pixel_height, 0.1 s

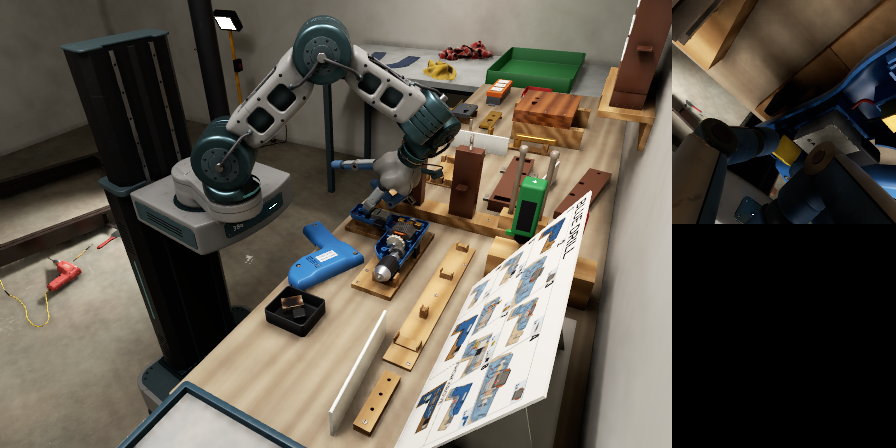R 67 551 920, -46 84 27, -51 0 -86, 19, tips 0 -19 158, -24 0 99, 0 20 159, -124 0 138. Base. Camera 624, -2 55 83, 100 3 0

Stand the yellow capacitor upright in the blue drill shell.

R371203070500500500497t500501499i500500500m500498499r500500500 B500500500
